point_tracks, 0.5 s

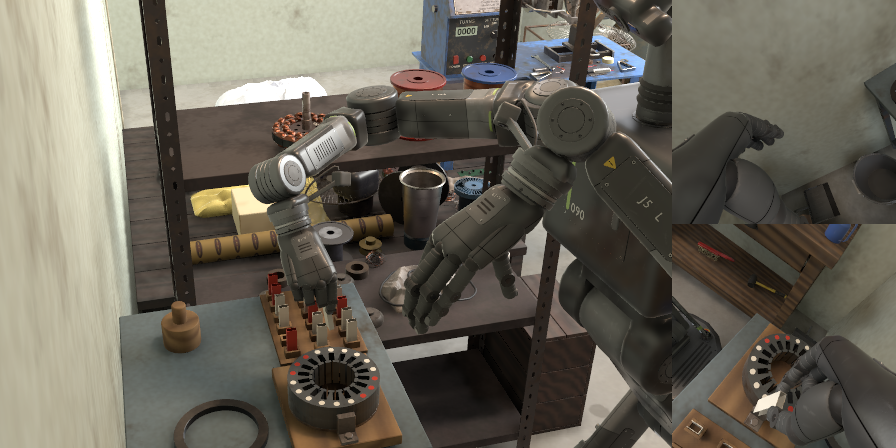R -17 131 1399, 13 77 63, 36 56 -75, 5, tips 15 32 124, 16 60 125, 6 45 63, -10 43 56, -22 42 51. L 136 82 918, 0 87 50, 94 -17 29, 96, tips 15 12 123, 21 -106 124, 4 -106 125, -13 -107 122, -28 -104 102. Camera 964, 0 -86 -50
0: (314.2, 247.8, 1.324)
1: (322.0, 297.2, 1.409)
2: (327.4, 306.8, 1.390)
3: (0.015, 0.032, 0.124)
4: (0.016, 0.060, 0.125)
5: (0.006, 0.045, 0.063)
6: (-0.010, 0.043, 0.056)
7: (-0.022, 0.042, 0.051)
10: (469.1, 201.3, 0.858)
11: (507.9, 288.0, 0.935)
12: (411.9, 309.4, 0.901)
13: (0.015, 0.012, 0.123)
14: (0.021, -0.106, 0.124)
15: (0.004, -0.106, 0.125)
16: (-0.013, -0.107, 0.122)
17: (-0.028, -0.104, 0.102)

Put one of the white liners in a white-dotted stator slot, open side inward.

0: (365.8, 277.5, 1.261)
1: (350.1, 322.8, 1.350)
2: (362.3, 325.8, 1.348)
3: (0.016, 0.040, 0.122)
4: (0.017, 0.053, 0.122)
7: (-0.021, 0.041, 0.051)
10: (469.9, 201.7, 0.857)
11: (508.7, 288.5, 0.934)
12: (412.5, 309.8, 0.900)
